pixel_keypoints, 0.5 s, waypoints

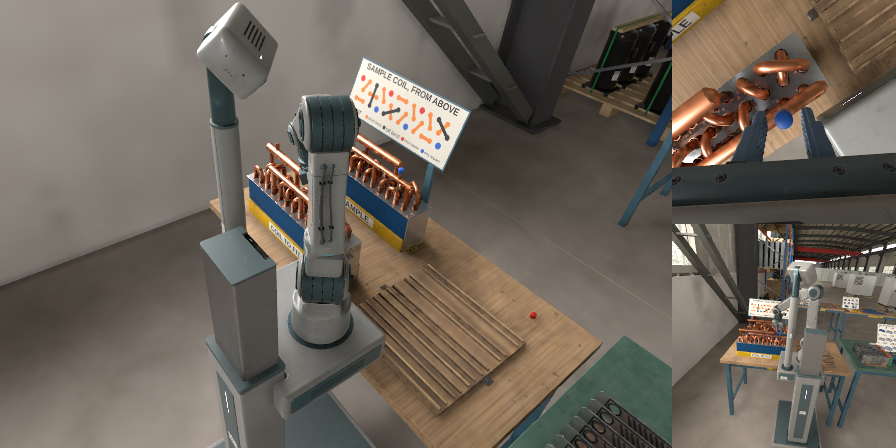R -33 -66 1360, 20 73 65, 14 63 -76, 34. Base. Camera 1097, 6 -77 -64

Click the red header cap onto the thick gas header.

R482394479491440481493457480 B500500500
